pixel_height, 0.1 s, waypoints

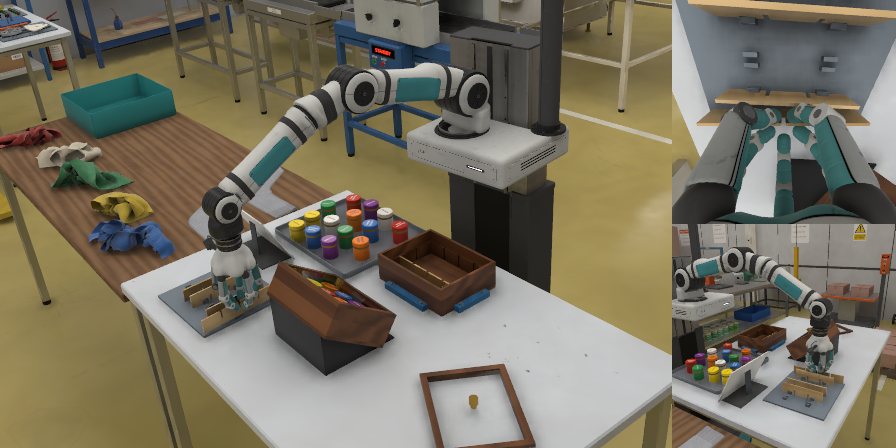R -326 995 1505, 0 100 0, 97 0 -23, 23, tips 0 -19 146, 19 -6 147, 12 16 147, -12 16 147, -18 -6 147. Base. Camera 1044, -5 48 88, 99 10 0

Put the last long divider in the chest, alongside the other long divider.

R240301045500500500490t500504500i495502500m497496500r503496500l505502500 B501500500
